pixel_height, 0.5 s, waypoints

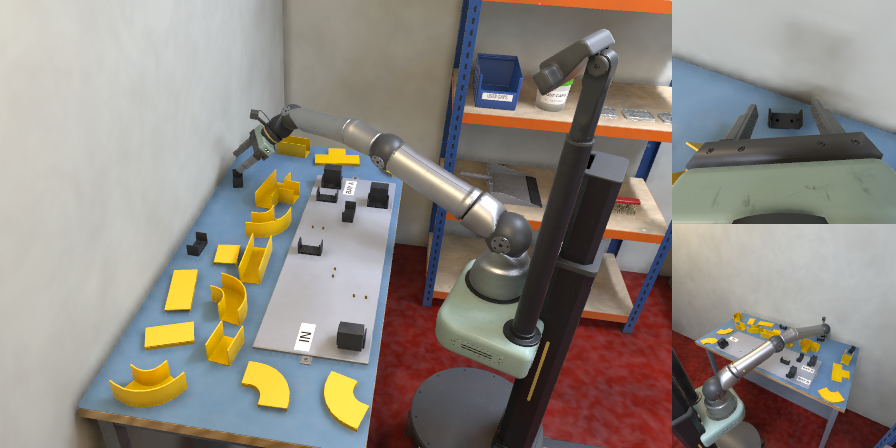R -278 896 1607, -76 64 -11, -24 -12 96, 77. Base. Camera 980, 2 58 82, 100 -3 0

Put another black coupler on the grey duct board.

R236165063486509502500 B500500500
